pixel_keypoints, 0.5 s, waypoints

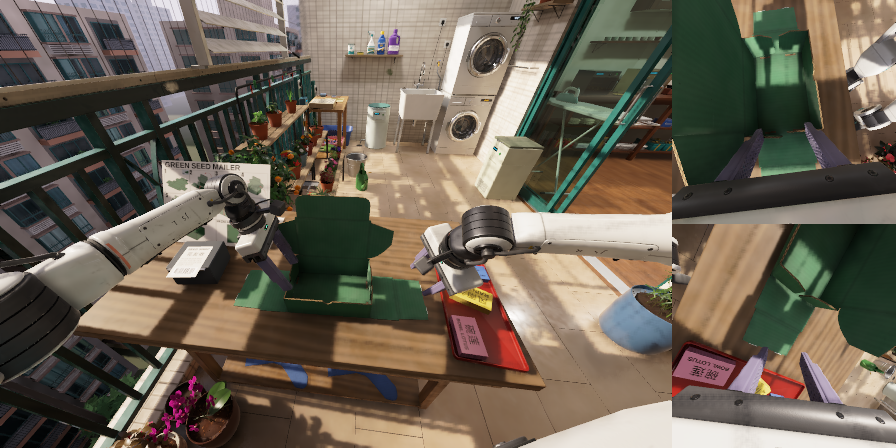R 216 135 560, -3 48 87, -27 -85 46, 59. L -122 126 587, 36 74 56, -4 61 -79, 76. Base. Head -18 38. Camera 1363, 0 -79 -61

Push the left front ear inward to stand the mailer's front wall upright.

R616566604598609585596566583 L429532519449604513456557521 B500500500 E501500
